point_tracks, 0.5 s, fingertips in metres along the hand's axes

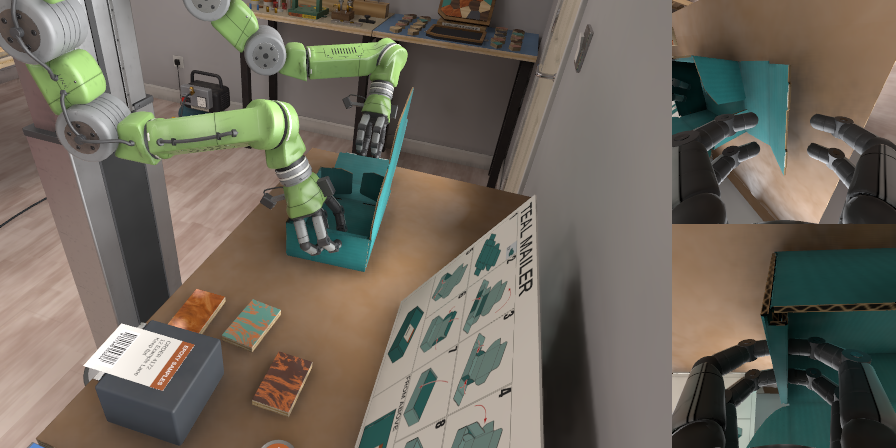R -7 41 894, 40 81 43, 25 -55 80, 4, tips 18 -11 130, 18 9 130, -18 9 131, -18 -12 131. L 78 -170 1192, -21 98 -3, 16 6 99, 52, tips 18 34 134, 18 -34 134, -18 -35 134, -18 35 134. Base. Camera 593, 6 -81 -58
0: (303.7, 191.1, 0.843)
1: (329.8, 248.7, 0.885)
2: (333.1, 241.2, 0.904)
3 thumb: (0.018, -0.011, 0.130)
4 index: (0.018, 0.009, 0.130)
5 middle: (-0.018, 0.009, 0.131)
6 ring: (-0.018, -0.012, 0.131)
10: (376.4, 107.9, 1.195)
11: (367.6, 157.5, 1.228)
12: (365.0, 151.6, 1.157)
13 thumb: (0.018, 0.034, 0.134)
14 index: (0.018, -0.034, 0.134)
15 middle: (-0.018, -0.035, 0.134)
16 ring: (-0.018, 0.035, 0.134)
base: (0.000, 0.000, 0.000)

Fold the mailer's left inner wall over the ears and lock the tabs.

0: (303.2, 191.5, 0.844)
1: (330.0, 248.3, 0.886)
2: (332.8, 242.1, 0.902)
3 thumb: (0.018, 0.004, 0.119)
4 index: (0.017, -0.016, 0.114)
5 middle: (-0.019, -0.017, 0.109)
6 ring: (-0.019, 0.017, 0.104)
10: (373.9, 118.3, 1.195)
11: (365.4, 167.7, 1.227)
12: (362.5, 162.4, 1.156)
13 thumb: (0.019, 0.033, 0.133)
